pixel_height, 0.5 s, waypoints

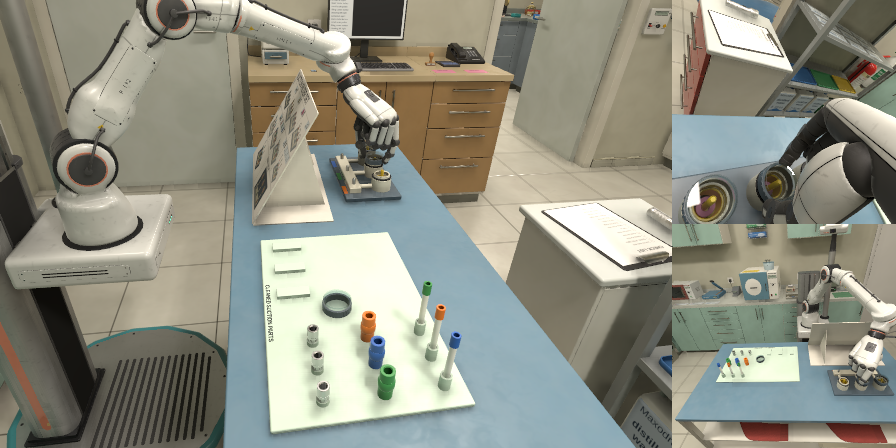R 125 464 1145, 0 100 1, 86 0 -51, 27, tips 20 33 177, 21 99 178, 9 64 90, -14 60 80, -31 60 72. Base. Camera 541, 2 52 86, 100 -4 0

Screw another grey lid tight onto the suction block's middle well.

R374154077499577500485t504516497i502486497m500500499r500500500l501500500 B500500500
